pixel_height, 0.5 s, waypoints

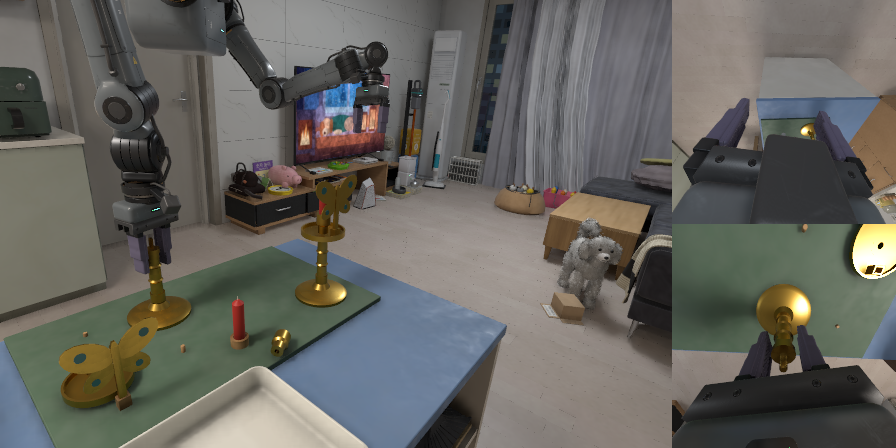R -329 328 650, 0 100 0, -46 0 -89, 38. L 107 124 1194, -2 98 -17, 64 -12 -76, 94. Base. Camera 456, 2 34 94, 100 -5 0

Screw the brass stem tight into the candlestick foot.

R153260127500365500500 L368128332 B500500500
